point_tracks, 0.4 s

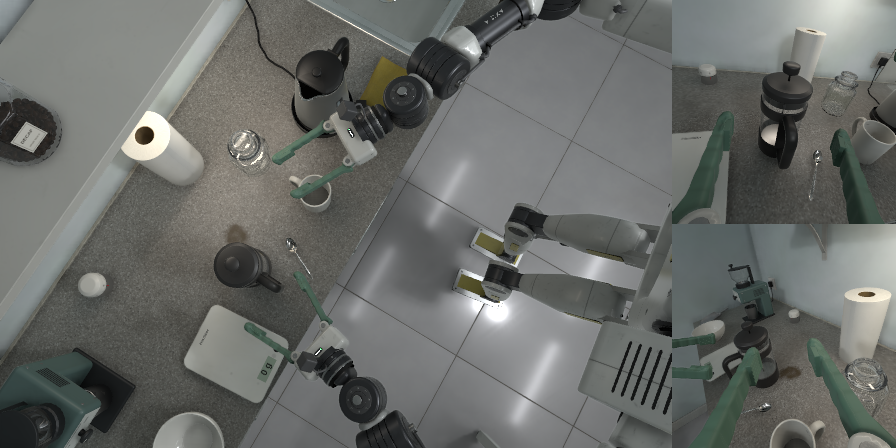R -87 -93 789, -85 49 19, -47 -87 13, 60. L -121 158 836, -68 -59 43, 69 -72 10, 124. Camera 1012, 0 -14 -99
0: (343.5, 140.6, 0.765)
1: (299.1, 192.1, 0.783)
2: (279.8, 155.9, 0.794)
10: (314.2, 344.6, 0.784)
11: (299.8, 275.6, 0.843)
12: (249.6, 328.4, 0.829)

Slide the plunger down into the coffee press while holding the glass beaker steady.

done
